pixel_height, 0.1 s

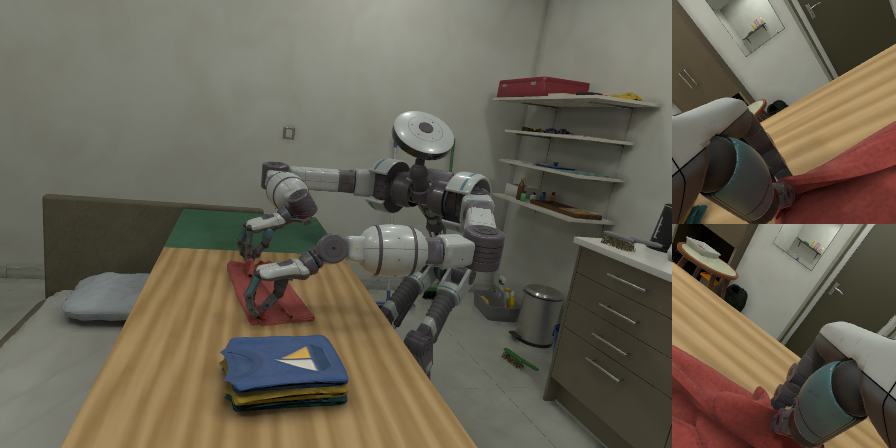R -236 479 1463, -28 95 -11, -89 -30 -36, 0, tips 20 47 154, 31 63 155, 5 61 154. L -150 517 1140, -30 95 -12, 88 32 34, 0, tips 20 -51 151, 25 -71 154, 5 -65 153. Base. Camera 551, 3 22 97, 99 -11 0

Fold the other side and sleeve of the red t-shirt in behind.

R248256071t506537483i497475488m502488494 L257308035500500500500t506472487i503523490m501507497 B500500500
